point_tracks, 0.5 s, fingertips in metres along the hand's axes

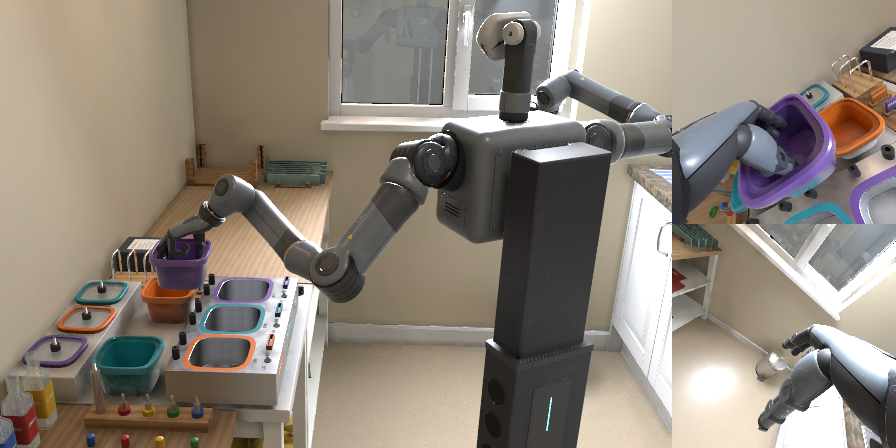R 599 -231 2163, -1 93 37, 7 -37 93, 96, tips 17 -13 122, 29 106 123, 6 107 125, -18 107 121. L -361 88 1693, -12 92 37, 99 12 2, 66, tips 21 -13 127, 28 -99 126, 6 -92 128, -13 -40 66. Base. Camera 1767, 1 -93 -36
0: (535.4, 108.6, 2.119)
1: (534.6, 152.7, 2.109)
2: (527.7, 142.5, 2.217)
3 thumb: (0.017, -0.013, 0.122)
4 index: (0.029, 0.106, 0.123)
5 middle: (0.006, 0.107, 0.125)
6 ring: (-0.018, 0.107, 0.121)
10: (186.2, 213.5, 1.648)
11: (202.2, 262.1, 1.694)
12: (166.3, 257.9, 1.692)
13 thumb: (0.021, -0.013, 0.127)
14 index: (0.028, -0.099, 0.126)
15 middle: (0.006, -0.092, 0.128)
16 ring: (-0.013, -0.040, 0.066)
base: (0.000, 0.000, 0.000)

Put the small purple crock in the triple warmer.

0: (535.6, 108.6, 2.119)
1: (534.8, 152.7, 2.110)
2: (527.9, 142.4, 2.217)
10: (232.9, 209.3, 1.712)
11: (253.5, 257.0, 1.756)
12: (207.3, 251.2, 1.758)
13 thumb: (0.025, 0.040, 0.107)
14 index: (0.031, -0.129, 0.110)
15 middle: (0.006, -0.135, 0.112)
16 ring: (-0.013, -0.040, 0.067)
